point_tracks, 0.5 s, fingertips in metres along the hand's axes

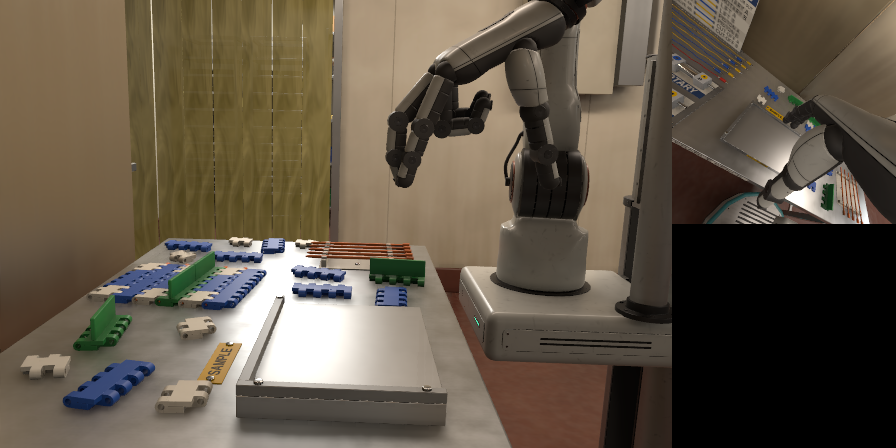R 158 -59 703, -2 98 19, -100 -3 3, 136, tips 21 -16 175, 34 148 177, 9 149 178, -14 57 94, -30 56 85. Base. Camera 315, 2 -98 -19
0: (481.9, 61.9, 0.680)
1: (544.6, 173.0, 0.700)
2: (405.6, 169.6, 0.705)
3 thumb: (0.021, -0.016, 0.175)
4 index: (0.034, 0.148, 0.177)
5 middle: (0.009, 0.149, 0.178)
6 ring: (-0.014, 0.057, 0.094)
7 little: (-0.030, 0.056, 0.085)
base: (0.000, 0.000, 0.000)

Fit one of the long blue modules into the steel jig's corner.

0: (376.1, 82.8, 0.665)
1: (426.5, 191.5, 0.712)
2: (315.1, 196.0, 0.664)
3 thumb: (0.022, -0.001, 0.177)
4 index: (0.034, 0.134, 0.178)
5 middle: (0.009, 0.135, 0.178)
7 little: (-0.030, 0.056, 0.086)
